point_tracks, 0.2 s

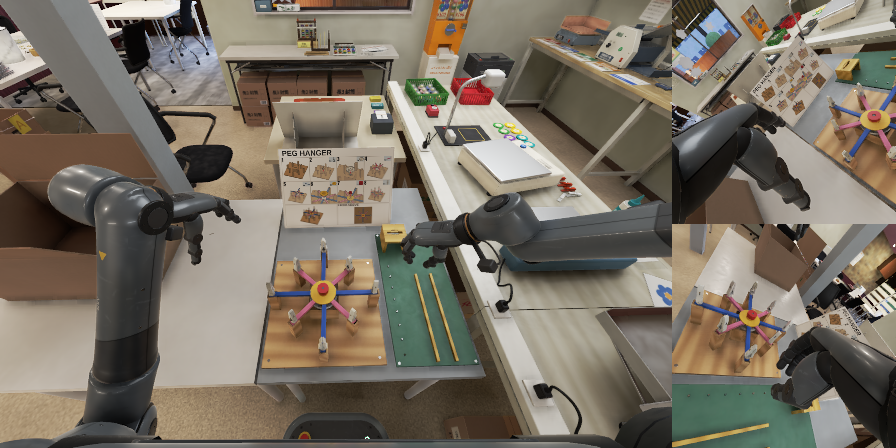R 203 88 616, 0 66 76, -88 -36 31, 22, tips 17 27 123, 25 66 124, 6 66 124, -13 40 67. L -254 26 529, -1 67 74, -33 70 -63, 96, tips 17 13 122, 29 -106 123, 6 -107 125, -18 -107 121. Base. Head 0 49. Camera 756, 0 -66 -75
0: (432.6, 227.7, 0.525)
1: (426.7, 262.7, 0.609)
2: (409.7, 255.7, 0.622)
3: (0.017, 0.027, 0.123)
4: (0.025, 0.066, 0.124)
5: (0.006, 0.066, 0.124)
6: (-0.013, 0.040, 0.067)
10: (190.0, 191.8, 0.440)
11: (195.1, 256.9, 0.492)
12: (230.6, 216.5, 0.566)
13: (0.017, 0.013, 0.122)
14: (0.029, -0.106, 0.123)
15: (0.006, -0.107, 0.125)
16: (-0.018, -0.107, 0.121)
base: (0.000, 0.000, 0.000)
head: (-0.001, 0.848)

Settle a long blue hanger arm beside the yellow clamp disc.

done
